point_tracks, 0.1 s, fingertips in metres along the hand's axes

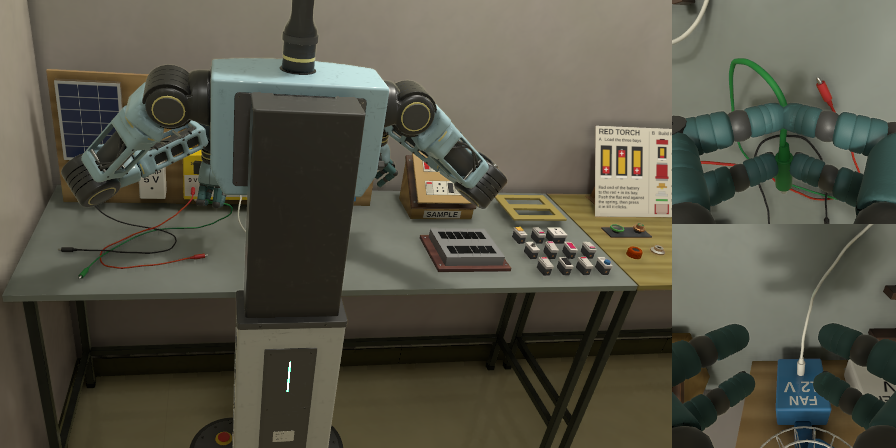R 85 -108 1631, -12 77 63, -98 0 -19, 39, tips 19 -28 112, 19 28 112, -19 28 112, -19 -28 112. L -310 -41 1535, -11 85 51, -7 51 -86, 0, tips 19 5 108, 19 -6 108, -19 -10 107, -19 11 107. Base. Camera 874, 10 -87 -49
0: (373.9, 144.7, 1.556)
1: (377.3, 182.9, 1.636)
2: (355.9, 182.5, 1.625)
3 thumb: (0.019, -0.028, 0.112)
4 index: (0.019, 0.028, 0.112)
5 middle: (-0.019, 0.028, 0.112)
6 ring: (-0.019, -0.028, 0.112)
10: (213.0, 164.0, 1.473)
11: (211.7, 208.7, 1.526)
12: (213.7, 204.9, 1.543)
13 thumb: (0.019, 0.005, 0.108)
14 index: (0.019, -0.006, 0.108)
15 middle: (-0.019, -0.010, 0.107)
16 ring: (-0.019, 0.011, 0.107)
base: (0.000, 0.000, 0.000)

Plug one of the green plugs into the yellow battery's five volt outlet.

0: (374.0, 144.8, 1.555)
1: (377.4, 182.9, 1.636)
2: (356.0, 182.6, 1.625)
10: (223.0, 165.2, 1.488)
11: (222.0, 205.9, 1.556)
12: (226.6, 201.8, 1.571)
13 thumb: (0.019, -0.004, 0.099)
14 index: (0.019, 0.008, 0.094)
15 middle: (-0.019, 0.004, 0.096)
16 ring: (-0.019, -0.004, 0.096)
